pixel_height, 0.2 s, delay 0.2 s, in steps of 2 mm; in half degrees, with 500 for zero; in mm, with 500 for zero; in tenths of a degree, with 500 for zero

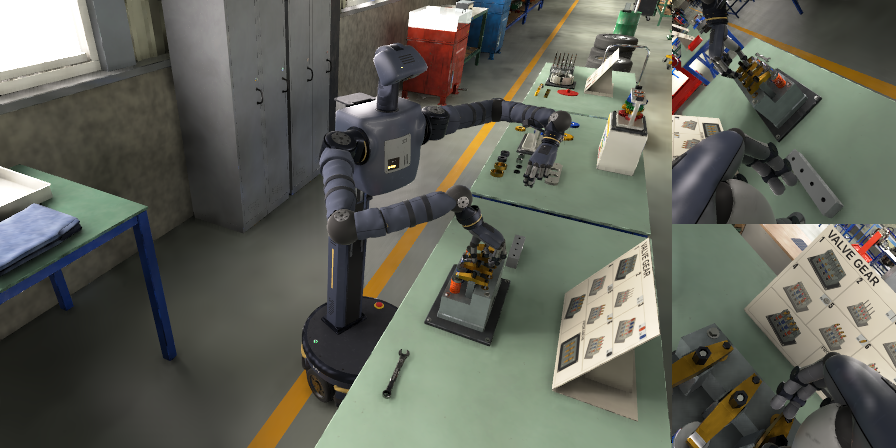R 445 795 1110, 0 100 0, 98 0 -18, 29, tips 14 22 125, 24 67 125, 6 66 125, -10 40 66, -22 39 59. L 703 735 1503, 0 100 0, 62 0 78, 23, tips 15 -27 124, 24 -66 125, 6 -66 125, -9 -40 66, -21 -39 59. Base. Camera 1823, 1 53 85, 100 -3 0

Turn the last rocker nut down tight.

R489261515500500500490t501511498i500500500m500500500r500500500l500500500 L530181544500500500499t500500500i500499500m500499500r500500500l500500500 B500500500
